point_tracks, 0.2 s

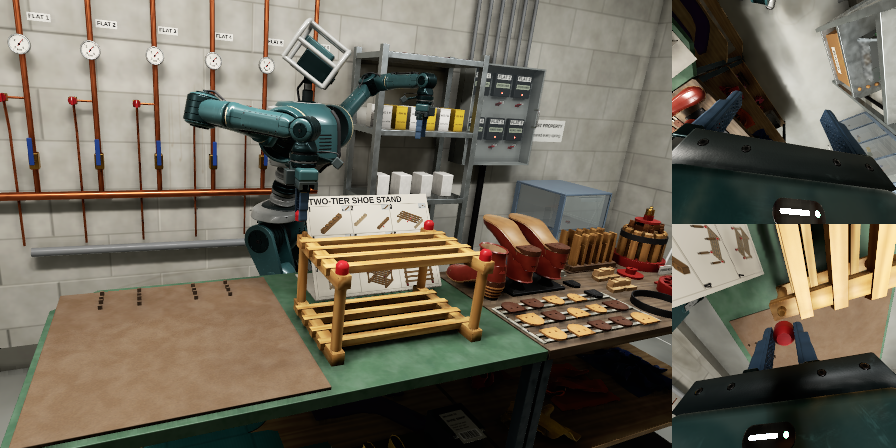R -87 -25 1151, -7 96 28, 31 29 -91, 27. L 341 -360 1860, -7 96 28, 33 -25 91, 110. Base. Camera 578, 7 -96 -28
0: (302.5, 165.4, 1.117)
1: (297.8, 210.6, 1.172)
2: (302.3, 215.7, 1.129)
10: (423.1, 103.2, 1.826)
11: (421.9, 132.7, 1.919)
12: (416.7, 135.0, 1.801)
base: (0.000, 0.000, 0.000)

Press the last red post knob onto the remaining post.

0: (307.1, 172.3, 1.126)
1: (303.3, 218.3, 1.169)
2: (305.8, 220.6, 1.151)
